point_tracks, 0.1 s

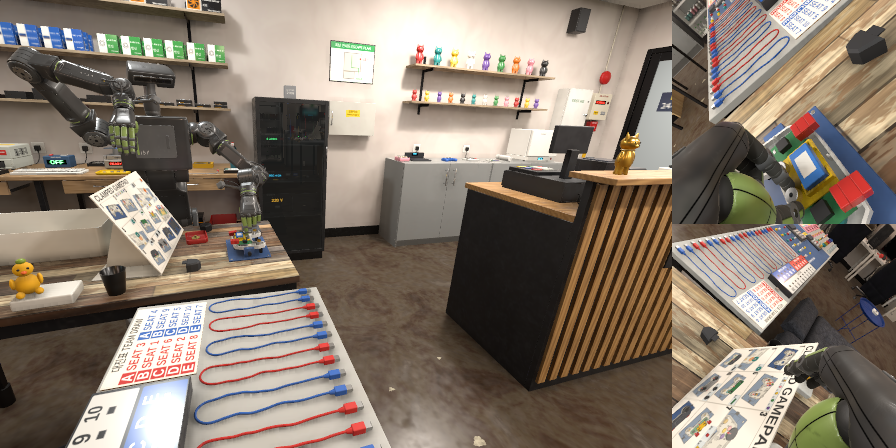R -715 -264 1106, -4 95 32, 41 31 -86, 96, tips 15 -12 123, 21 106 124, 4 106 125, -13 107 122, -28 104 102. L -347 31 1223, -4 94 34, -28 -33 90, 4, tips 15 -31 125, 16 -56 126, 6 -45 63, -10 -43 56, -22 -41 51. Base. Camera 1244, 4 -95 -32
0: (126.0, 111.9, 1.067)
1: (134.1, 146.4, 1.155)
2: (129.4, 149.9, 1.056)
3: (0.015, -0.012, 0.123)
4: (0.021, 0.106, 0.124)
5: (0.004, 0.106, 0.125)
6: (-0.013, 0.107, 0.122)
7: (-0.028, 0.104, 0.102)
10: (244.1, 201.2, 1.182)
11: (245.9, 229.8, 1.234)
12: (246.0, 232.0, 1.212)
13: (0.015, -0.031, 0.125)
14: (0.016, -0.056, 0.126)
15: (0.006, -0.045, 0.063)
16: (-0.010, -0.043, 0.056)
17: (-0.022, -0.041, 0.051)
base: (0.000, 0.000, 0.000)

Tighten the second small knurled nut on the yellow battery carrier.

0: (126.1, 112.0, 1.067)
1: (134.2, 146.4, 1.155)
2: (129.5, 150.0, 1.056)
10: (244.0, 201.7, 1.183)
11: (246.8, 230.2, 1.236)
12: (244.9, 232.6, 1.211)
13: (0.016, -0.029, 0.125)
14: (0.016, -0.058, 0.126)
16: (-0.011, -0.043, 0.056)
17: (-0.021, -0.041, 0.051)
